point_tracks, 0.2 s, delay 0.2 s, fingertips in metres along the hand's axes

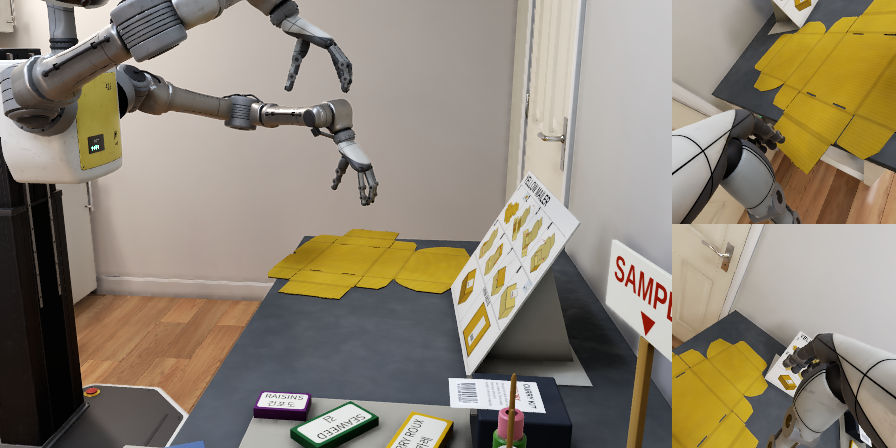R -41 -299 1439, 0 97 26, 99 3 -12, 104, tips 9 -10 133, 25 112 135, 7 113 135, -11 113 131. L 38 -88 1915, -17 91 38, -76 -37 53, 104, tips 9 10 133, 25 -112 135, 6 -113 135, -11 -113 131. Base. Camera 1275, -1 -97 -26
0: (315.7, 26.5, 1.408)
1: (288.0, 84.3, 1.446)
2: (344.7, 84.5, 1.432)
3 thumb: (0.009, -0.010, 0.133)
4 index: (0.025, 0.112, 0.135)
5 middle: (0.007, 0.113, 0.135)
6 ring: (-0.011, 0.113, 0.131)
10: (355.8, 152.7, 1.869)
11: (331.9, 185.1, 1.948)
12: (365.2, 199.8, 1.882)
13 thumb: (0.009, 0.010, 0.133)
14 index: (0.025, -0.112, 0.135)
15 middle: (0.006, -0.113, 0.135)
16 ring: (-0.011, -0.113, 0.131)
base: (0.000, 0.000, 0.000)

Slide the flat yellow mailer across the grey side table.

0: (315.7, 26.4, 1.408)
1: (288.1, 84.3, 1.446)
2: (344.7, 84.5, 1.431)
10: (355.8, 152.7, 1.869)
11: (333.2, 185.7, 1.945)
12: (363.7, 199.2, 1.885)
13 thumb: (0.015, -0.029, 0.136)
14 index: (0.026, -0.131, 0.126)
15 middle: (0.006, -0.127, 0.133)
16 ring: (-0.012, -0.121, 0.129)
